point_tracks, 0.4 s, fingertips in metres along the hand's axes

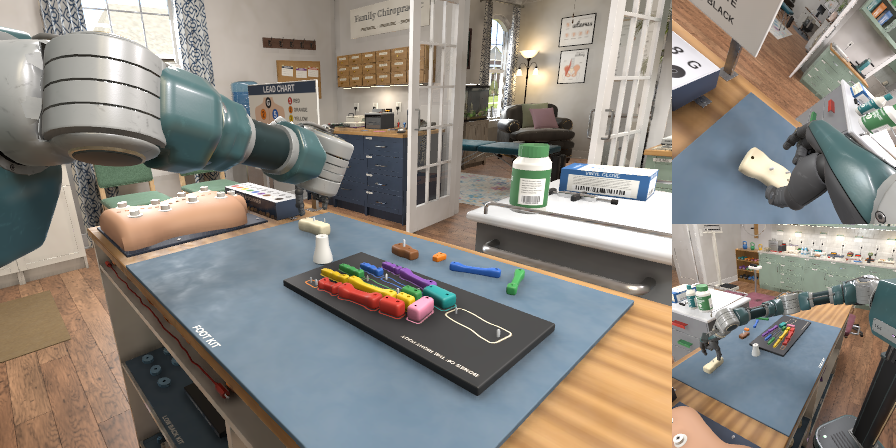R -59 -43 1092, 4 96 29, 74 -22 63, 40, tips 15 9 124, 15 84 126, 6 44 74, -10 40 66, -21 40 59. Base. Camera 362, -4 -95 -30
0: (310.2, 161.4, 1.057)
1: (303.8, 209.0, 1.073)
2: (321.3, 204.5, 1.111)
3 thumb: (0.015, 0.009, 0.124)
4 index: (0.015, 0.084, 0.126)
5 middle: (0.006, 0.044, 0.074)
6 ring: (-0.010, 0.040, 0.066)
7 little: (-0.021, 0.040, 0.059)
base: (0.000, 0.000, 0.000)

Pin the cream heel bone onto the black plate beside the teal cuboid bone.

0: (311.1, 172.6, 1.065)
1: (306.0, 219.3, 1.084)
2: (320.8, 215.1, 1.117)
3 thumb: (0.015, 0.015, 0.124)
4 index: (0.015, 0.078, 0.126)
